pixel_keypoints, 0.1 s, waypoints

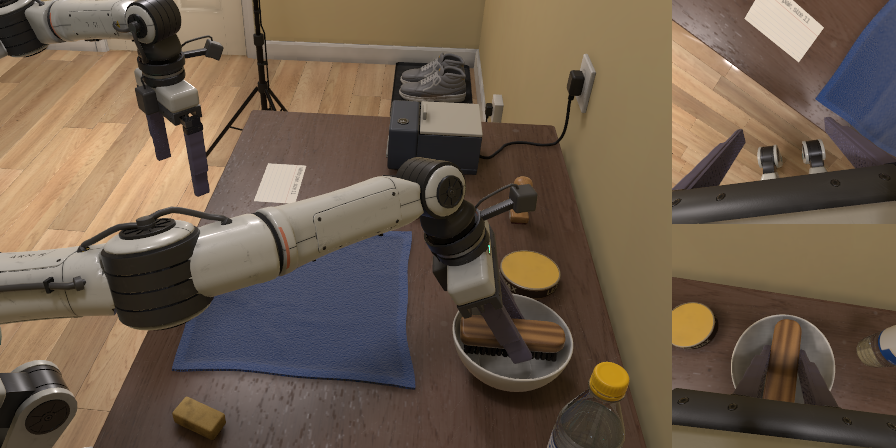R 232 145 830, 51 72 48, -12 61 -78, 41. L -261 -93 1095, 1 79 61, 62 48 -62, 128. Camera 688, -1 -79 -62

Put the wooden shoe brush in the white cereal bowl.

R642575502676633513682707491 L334322500
